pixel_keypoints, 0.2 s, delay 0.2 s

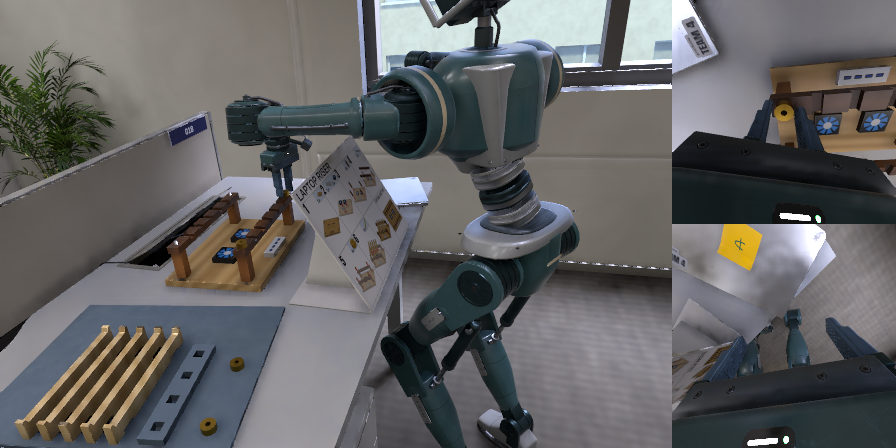R 247 -261 1421, 9 90 43, 76 -34 55, 110. L -145 -96 1345, 9 90 44, -53 41 -74, 32. Base. Camera 605, -9 -90 -43

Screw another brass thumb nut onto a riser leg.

R581306500 L442386500451452498445444502 B500500500
